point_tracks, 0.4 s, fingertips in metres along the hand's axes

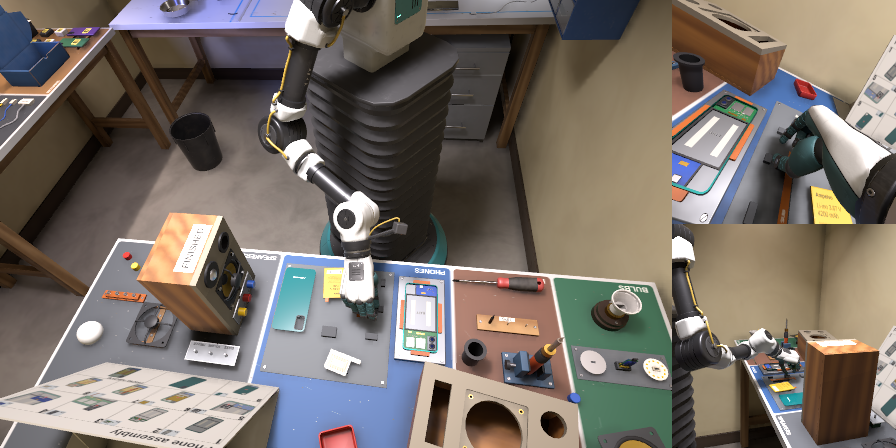R 89 197 884, 30 73 61, -21 68 -71, 9, tips 15 29 124, 15 64 126, 7 44 74, -10 40 66, -21 39 60. Base. Camera 867, -9 -58 -81
0: (360.1, 275.0, 0.811)
1: (374.6, 303.6, 0.895)
2: (372.9, 314.2, 0.874)
3 thumb: (0.015, 0.029, 0.124)
4 index: (0.015, 0.064, 0.126)
5 middle: (0.007, 0.044, 0.074)
6 ring: (-0.010, 0.040, 0.066)
7 little: (-0.021, 0.039, 0.060)
base: (0.000, 0.000, 0.000)

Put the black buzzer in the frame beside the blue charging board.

0: (357.8, 274.4, 0.807)
1: (373.1, 300.2, 0.895)
2: (371.4, 311.3, 0.875)
3 thumb: (0.015, 0.030, 0.124)
5 middle: (0.007, 0.044, 0.073)
